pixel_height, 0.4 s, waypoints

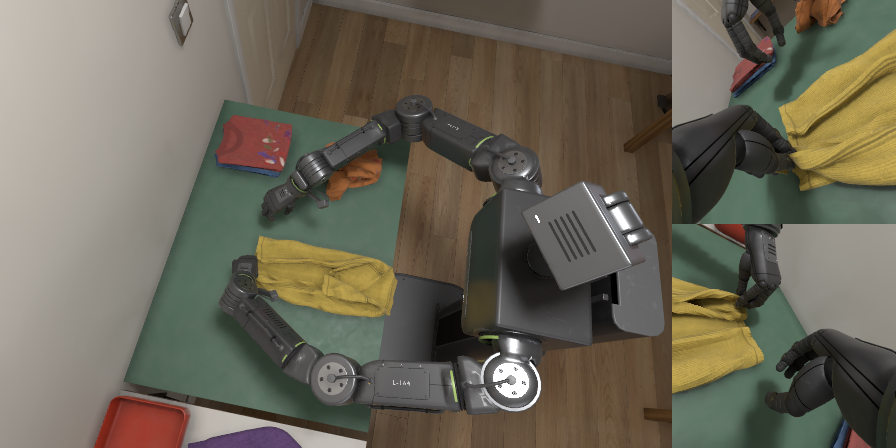R -85 1062 430, -6 100 -2, -91 -7 -40, 26, tips 13 20 104, 18 59 105, 3 59 105, -10 59 102, -23 60 92. L -151 1108 272, 0 100 0, 6 0 -100, 0, tips 9 -35 105, 17 -43 106, 1 -44 107, -10 -38 102, -23 -40 92. Base. Camera 1155, 6 93 36, 100 -7 0

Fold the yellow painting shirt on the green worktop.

R279213093500499500500t500500500i500500500m500501500r499500501l500500500 L254269032500501500500t506475488i499515493m503510495r500500500l500499500 B501500500
